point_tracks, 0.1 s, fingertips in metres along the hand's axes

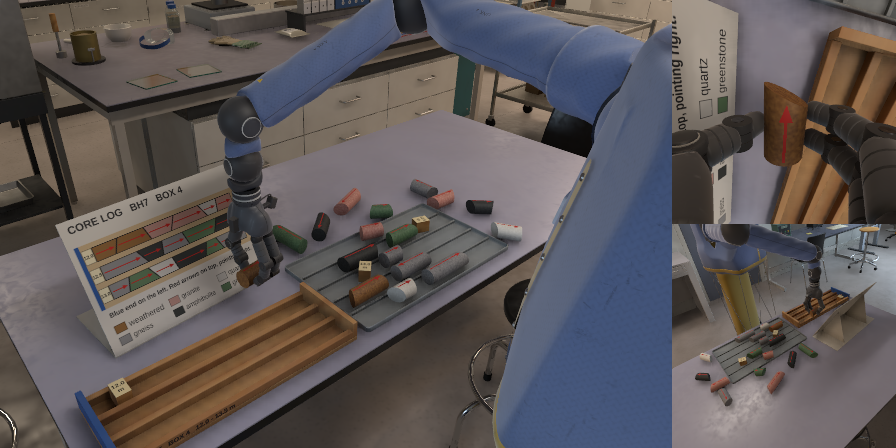R -186 103 1290, 0 86 51, 77 33 -55, 36, tips 0 -29 176, 15 29 178, -15 30 178. Base. Camera 857, 0 -86 -51
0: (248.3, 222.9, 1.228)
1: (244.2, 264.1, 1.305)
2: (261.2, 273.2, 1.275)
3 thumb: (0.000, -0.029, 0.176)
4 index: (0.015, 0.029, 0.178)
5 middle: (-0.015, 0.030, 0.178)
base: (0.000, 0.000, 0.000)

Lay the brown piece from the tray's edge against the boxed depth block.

0: (229.2, 233.9, 1.186)
1: (228.5, 276.9, 1.260)
2: (240.6, 284.2, 1.237)
3 thumb: (0.000, 0.000, 0.164)
4 index: (0.015, 0.004, 0.170)
5 middle: (-0.015, 0.007, 0.170)
